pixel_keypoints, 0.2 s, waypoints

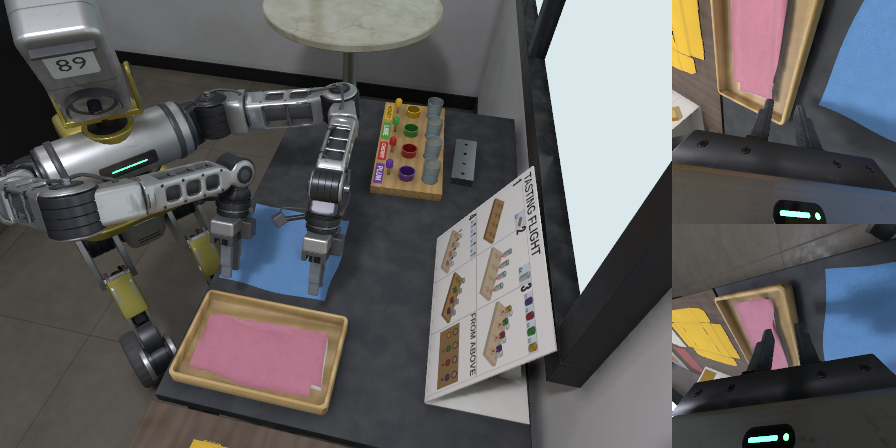R -219 91 988, -12 93 34, 19 -32 93, 29. L -41 123 960, -11 93 34, 20 -31 93, 29. Base. Camera 1665, 1 -68 -73

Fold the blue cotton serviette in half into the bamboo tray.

R397464502392551512402533515 L485488502484556515477576512 B500500500
